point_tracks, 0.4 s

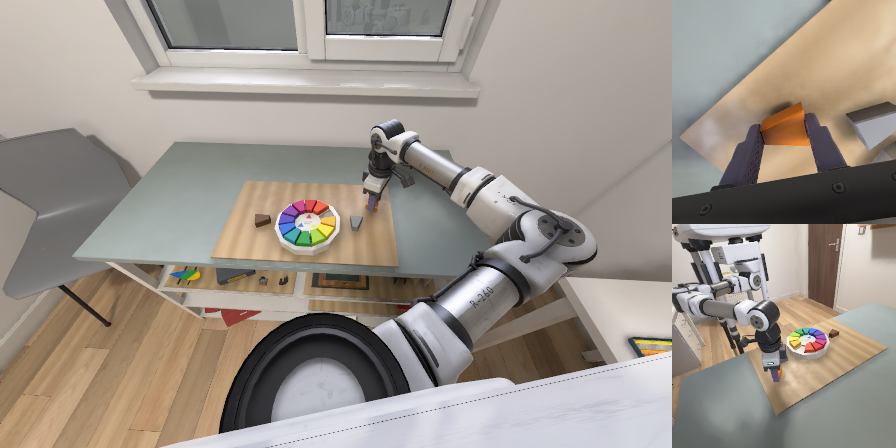R 122 -70 709, 0 62 79, -49 69 -54, 42. Camera 554, 0 -62 -79
0: (379.5, 170.5, 0.614)
1: (377.4, 194.8, 0.725)
2: (369.6, 207.3, 0.692)

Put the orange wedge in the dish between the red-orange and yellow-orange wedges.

0: (376.6, 157.6, 0.575)
1: (372.2, 185.2, 0.687)
2: (369.2, 198.0, 0.653)
